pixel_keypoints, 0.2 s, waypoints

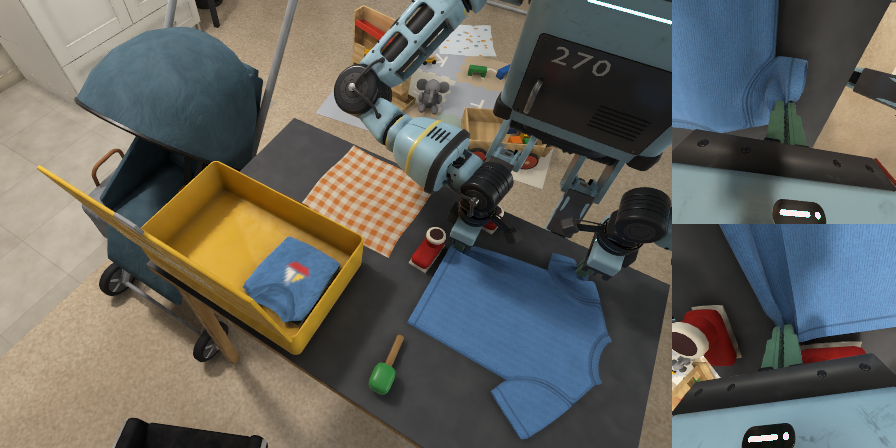R 277 42 928, 4 52 85, -52 74 -43, 4. L 514 93 870, 4 52 86, 53 -74 42, 3. Base. Camera 806, 0 -57 -82

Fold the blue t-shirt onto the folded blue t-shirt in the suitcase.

R633490484624523488621532493 L779527455749561463745578459 B500500500
